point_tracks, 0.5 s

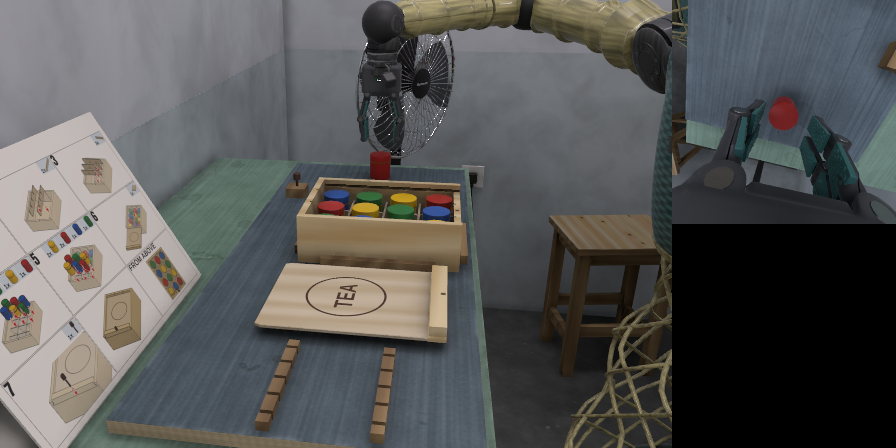R 98 -202 1399, 1 93 38, -99 -5 15, 57. Base. Camera 469, -1 -92 -38
0: (380.8, 75.9, 1.354)
1: (397.4, 131.8, 1.393)
2: (362.2, 130.7, 1.405)
base: (0.000, 0.000, 0.000)

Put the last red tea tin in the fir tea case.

0: (381.3, 76.1, 1.351)
1: (397.7, 132.1, 1.392)
2: (362.6, 130.9, 1.403)
